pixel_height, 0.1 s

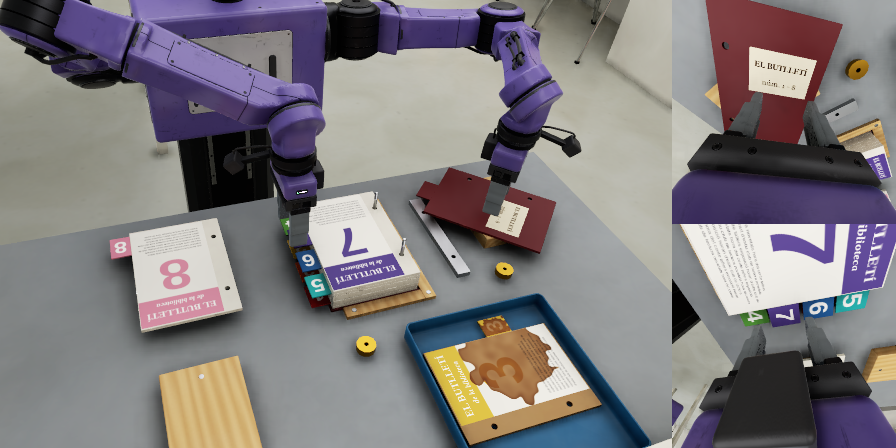R -34 650 697, 0 100 0, 33 0 -94, 58. L 327 651 792, 0 100 0, -44 0 -90, 58. Base. Camera 726, 4 68 73, 100 -6 0

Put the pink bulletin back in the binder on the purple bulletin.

R255220086500500500500 L496196075 B500500500
